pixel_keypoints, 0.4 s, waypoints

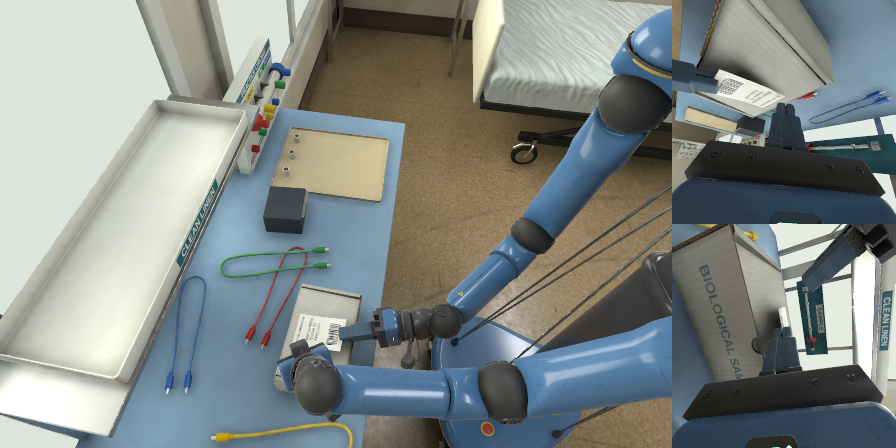R 20 250 933, -98 17 13, -20 -60 -77, 0. L -78 273 865, -23 7 97, -92 32 -24, 0. Base. Camera 1860, 1 -58 -81

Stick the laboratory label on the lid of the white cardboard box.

R560652500509666503507659497 L475675575461661565472655566 B500500500
